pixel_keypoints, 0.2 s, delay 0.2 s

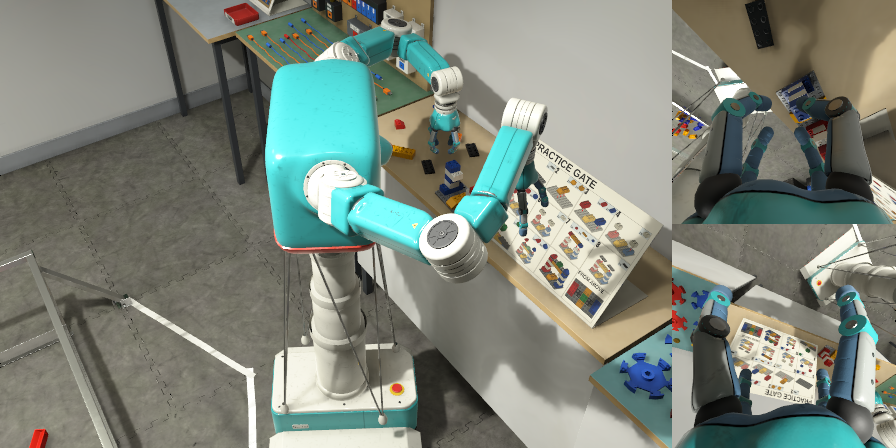R 355 -34 1451, 5 74 67, -16 -66 74, 126, tips 0 -73 123, 72 0 123, 0 72 123, -72 0 123. L 308 -224 2046, 6 73 68, 78 -46 43, 40, tips 0 27 123, 27 0 123, 0 -27 123, -27 0 123. Base. Camera 1375, -5 -74 -67

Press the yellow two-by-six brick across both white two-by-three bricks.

R680404500686510500661441500t500500500i500500500r500500500 L608330500615375501598390499t500500500i500500500m500501500r500500500 B500499516
